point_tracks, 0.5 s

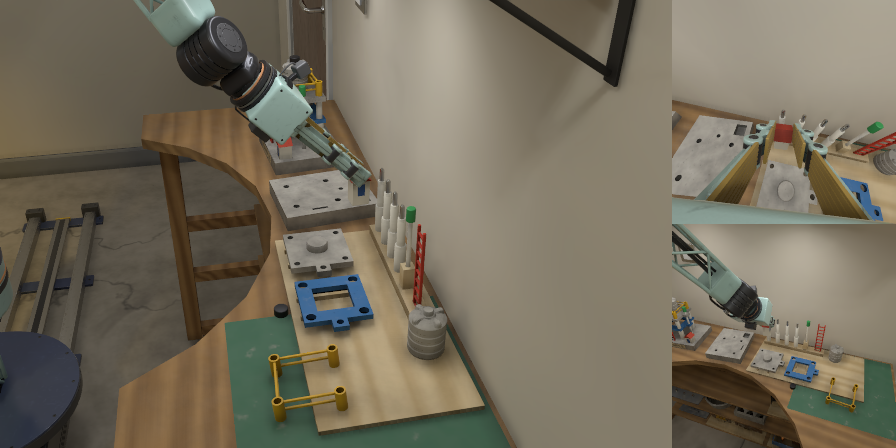R 31 -103 1302, 67 50 54, 29 49 -82, 33. Camera 772, -1 -85 -53
0: (306.5, 129.7, 1.237)
1: (347.3, 161.1, 1.324)
2: (356.1, 173.3, 1.280)

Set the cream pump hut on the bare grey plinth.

0: (313.3, 123.6, 1.364)
1: (351.0, 153.0, 1.447)
2: (357.6, 161.7, 1.413)
